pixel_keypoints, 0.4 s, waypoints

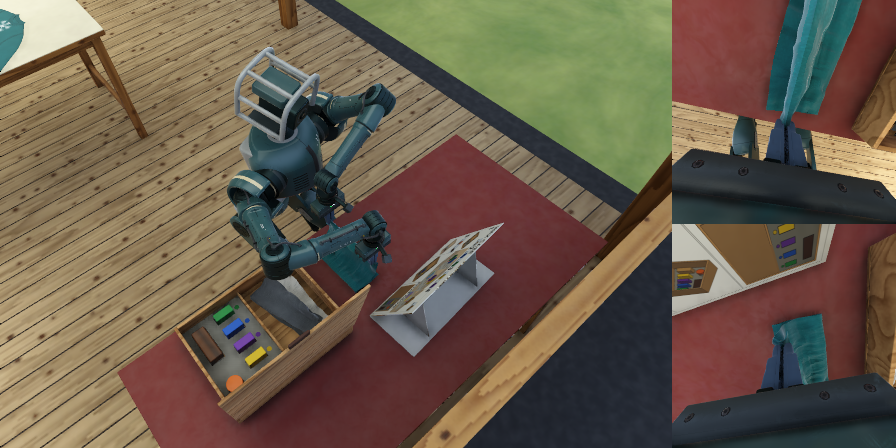R 118 116 1571, 4 57 82, -77 54 -34, 2. L -23 -16 1669, 4 56 83, -76 55 -34, 2. Base. Camera 1485, -3 -57 -82

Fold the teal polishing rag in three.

R544520522543548520541551522 L499458520499491520502488518
